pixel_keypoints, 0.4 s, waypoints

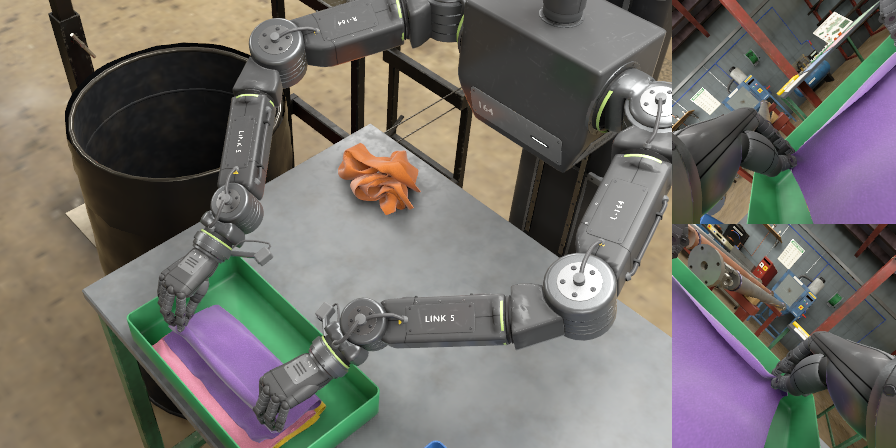R -248 156 1355, -26 87 42, -56 22 -80, 0, tips 13 33 105, 19 44 106, 3 43 105, -10 38 102, -23 40 92. L -101 276 1238, -36 78 51, 78 -4 62, 0, tips 12 -31 105, 16 -41 105, 3 -41 105, -11 -39 103, -23 -40 92. Base. Camera 1975, -1 -69 -72

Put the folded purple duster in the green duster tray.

R358557505347650503338656503t501519493i498490496m501496498r500501500l501500500 L455702506432787503422791503t501483494i500509497m500503498r500500500l500499500
